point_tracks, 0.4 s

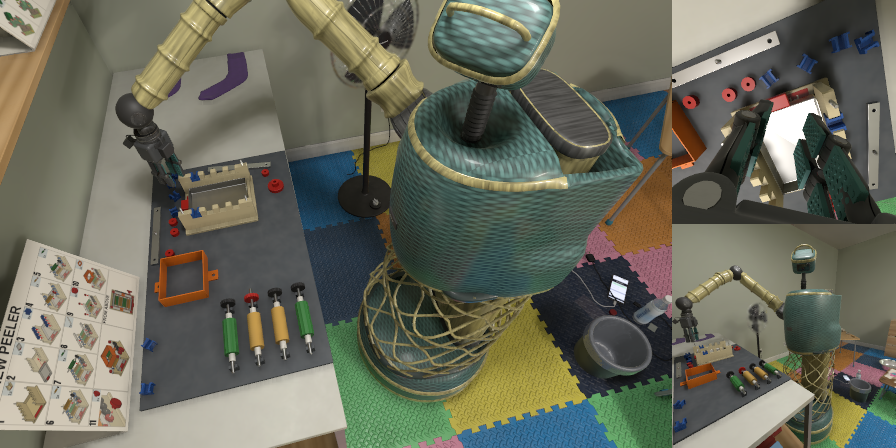R -496 -148 1173, 6 60 80, 41 -74 53, 35. Base. Camera 1012, -4 -59 -81
0: (152.8, 143.4, 1.078)
1: (164.1, 180.1, 1.159)
2: (175.6, 167.8, 1.188)
base: (0.000, 0.000, 0.000)

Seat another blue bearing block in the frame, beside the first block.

0: (143.5, 134.0, 1.145)
1: (151.9, 167.6, 1.232)
2: (168.1, 159.6, 1.250)
